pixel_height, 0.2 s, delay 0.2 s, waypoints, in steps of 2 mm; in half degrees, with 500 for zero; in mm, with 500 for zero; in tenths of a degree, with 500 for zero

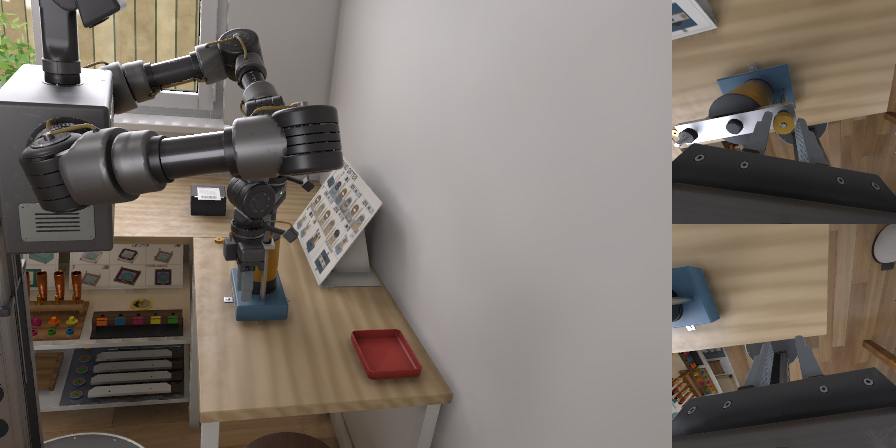R -115 595 1000, 0 100 0, 33 0 -94, 32. L -95 562 1223, 0 100 0, -19 0 -98, 33. Base. Camera 1556, 5 39 92, 99 -13 0

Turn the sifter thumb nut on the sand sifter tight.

R243289481501500500500 L267232496501384501500 B500500500
